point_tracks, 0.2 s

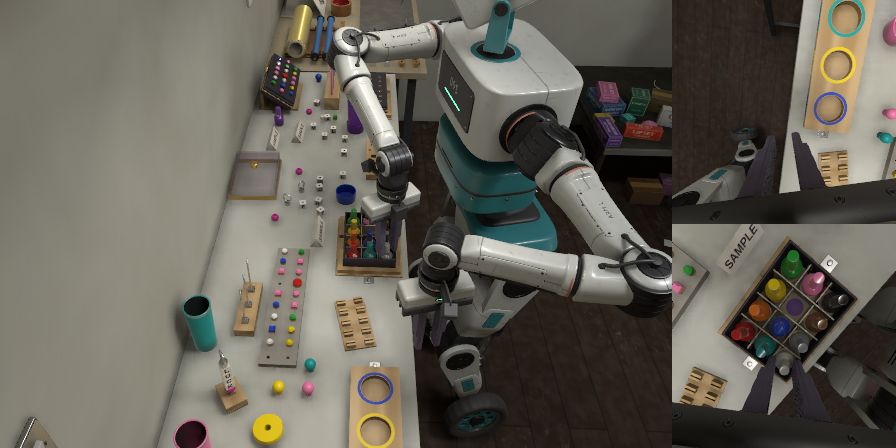R 122 56 1350, 0 73 68, 89 -32 34, 25. L 175 224 1085, 0 73 69, -98 15 -16, 25. Base. Camera 1029, 0 -73 -69
0: (389.0, 209.0, 1.268)
1: (377.7, 249.2, 1.343)
2: (393.7, 243.0, 1.358)
10: (432.5, 299.1, 1.003)
11: (414.3, 340.6, 1.081)
12: (436.4, 336.3, 1.088)
base: (0.000, 0.000, 0.000)

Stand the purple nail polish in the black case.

0: (389.3, 206.9, 1.264)
1: (377.9, 247.4, 1.338)
2: (393.9, 241.2, 1.354)
10: (432.5, 299.0, 1.003)
11: (414.3, 340.5, 1.081)
12: (436.4, 336.2, 1.088)
